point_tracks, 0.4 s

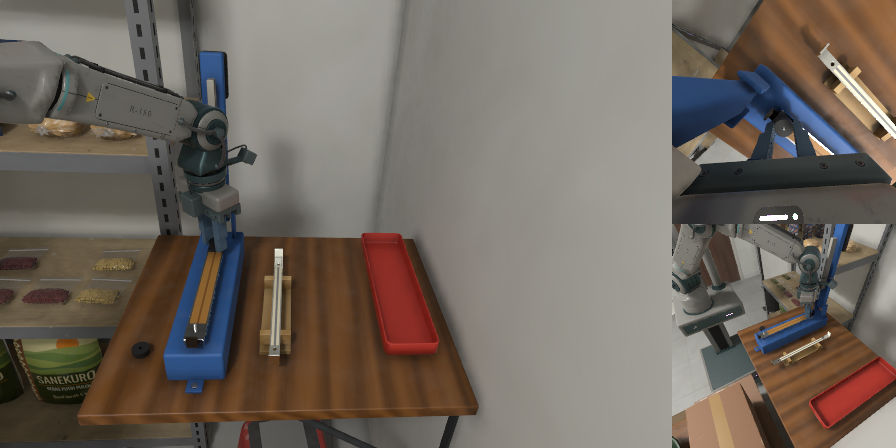R -224 31 850, -4 83 56, 78 38 -50, 26. Base. Camera 575, 7 -85 -53
0: (206.0, 182.5, 0.783)
1: (205.6, 234.8, 0.862)
2: (221.6, 244.7, 0.838)
base: (0.000, 0.000, 0.000)

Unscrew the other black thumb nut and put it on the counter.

0: (210.7, 182.7, 0.782)
1: (204.9, 239.6, 0.846)
2: (225.0, 239.2, 0.853)
